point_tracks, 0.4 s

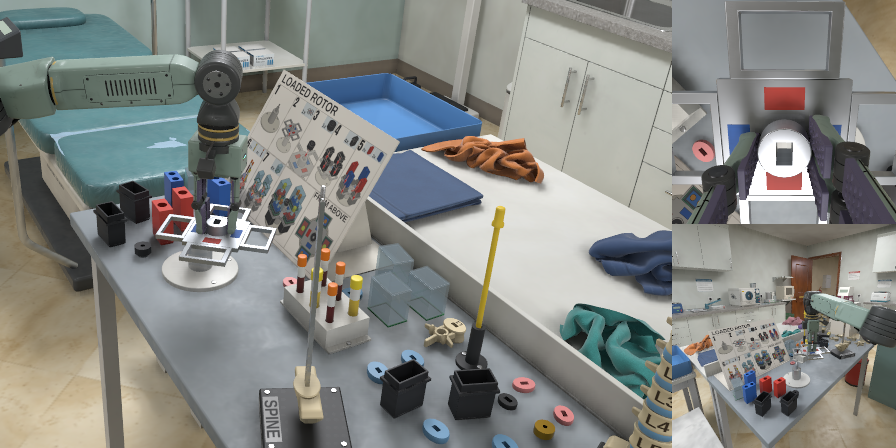R -196 -6 1292, -8 87 48, -99 -13 7, 34. Base. Camera 788, 8 -87 -48
0: (217.3, 152.7, 1.234)
1: (232.6, 221.4, 1.290)
2: (200.4, 217.1, 1.294)
base: (0.000, 0.000, 0.000)

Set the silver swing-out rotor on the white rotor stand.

0: (209.0, 141.2, 1.269)
1: (221.2, 206.4, 1.330)
2: (195.7, 206.7, 1.321)
